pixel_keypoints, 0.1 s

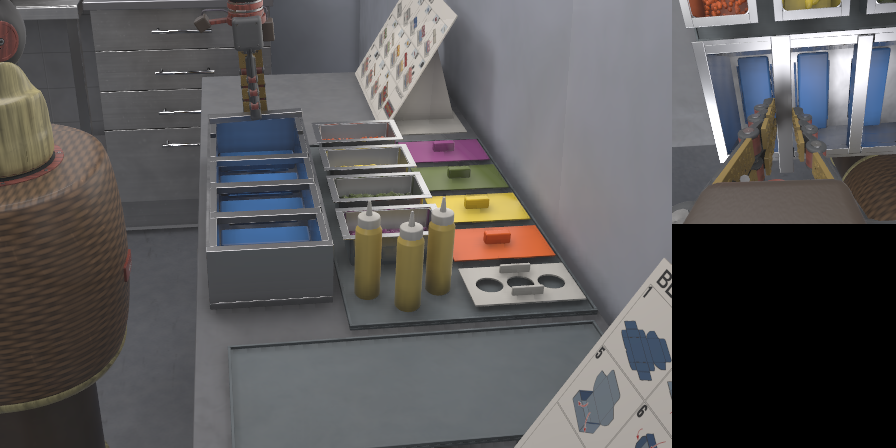R -152 -221 1673, 5 88 47, 10 47 -88, 19. Base. Camera 749, 1 -88 -47

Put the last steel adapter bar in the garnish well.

R413240503419327501419335506 B500500500
